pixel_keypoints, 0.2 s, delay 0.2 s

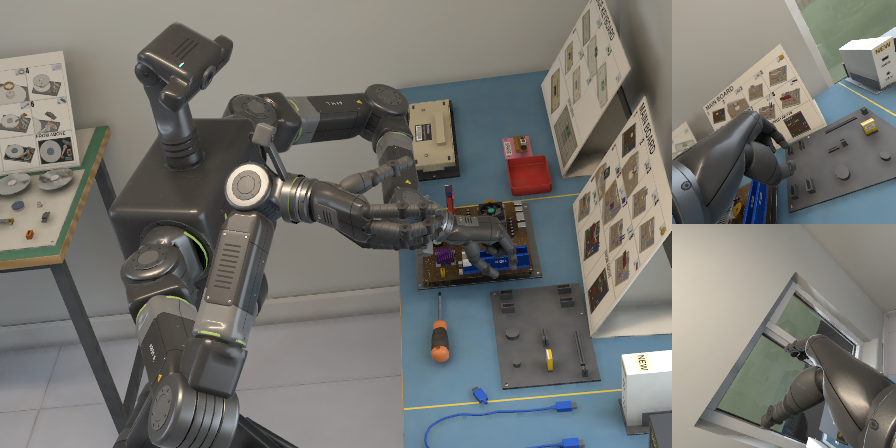R 105 -46 1367, 95 -28 11, 26 58 -77, 96, tips 15 -12 123, 21 106 124, 4 106 125, -13 107 122, -28 104 102. L 314 83 2023, 50 73 47, -86 43 26, 10, tips 15 -29 124, 15 -64 126, 7 -43 75, -10 -40 66, -21 -39 60. Base. Camera 1435, -16 -79 -59

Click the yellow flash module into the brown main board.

R492485499566409499596484499 L670534466684617463696611465t500500500i499500500m500500500l499500499 B500500500
